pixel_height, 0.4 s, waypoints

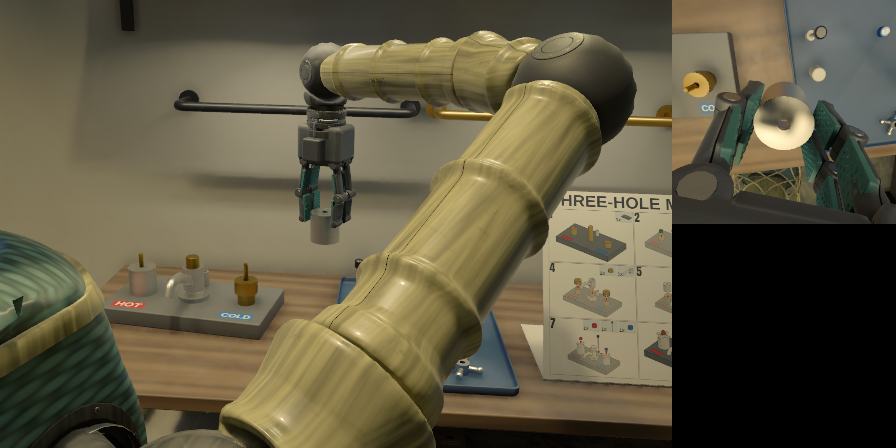R -11 321 1077, 0 100 0, 87 0 -50, 47. Base. Camera 536, 1 30 95, 100 -2 0

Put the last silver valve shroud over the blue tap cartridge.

R230228180500500501490 B500500500
